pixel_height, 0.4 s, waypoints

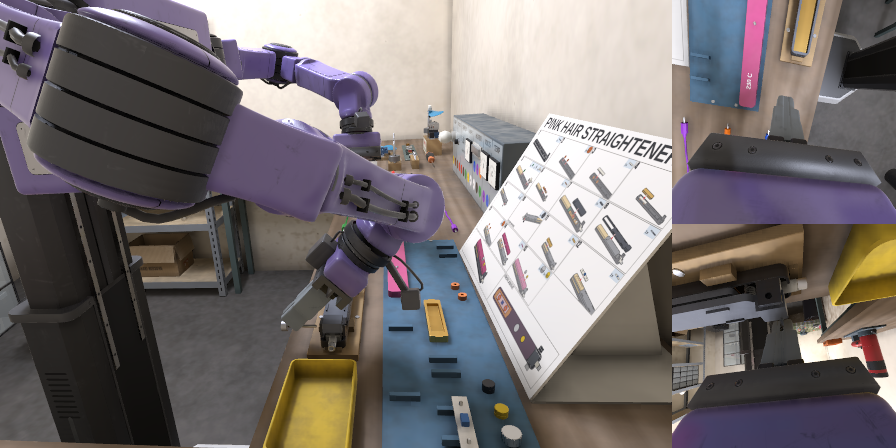R -74 297 512, -70 71 8, -10 0 -99, 3. L 32 226 856, -3 94 -34, -99 0 11, 0. Base. Camera 348, -2 32 95, 100 7 0

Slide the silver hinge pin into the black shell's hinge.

R298314052500501500497 L358194121500500500501 B500500500
